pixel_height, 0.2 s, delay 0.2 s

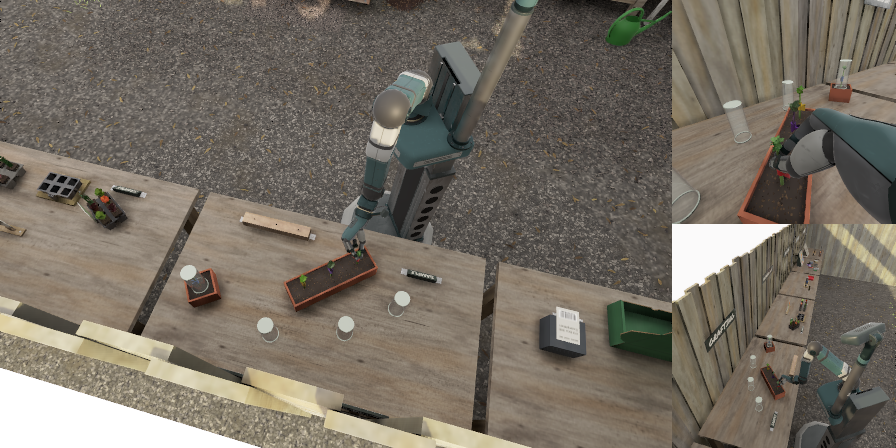R 104 1242 516, 26 72 -65, -92 -1 -38, 0, tips 17 40 125, 16 53 126, 7 45 64. Base. Camera 1376, 2 89 46, 100 -2 0

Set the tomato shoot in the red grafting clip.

R357254136501500500501t500494500i499506500m500500500 B500500500
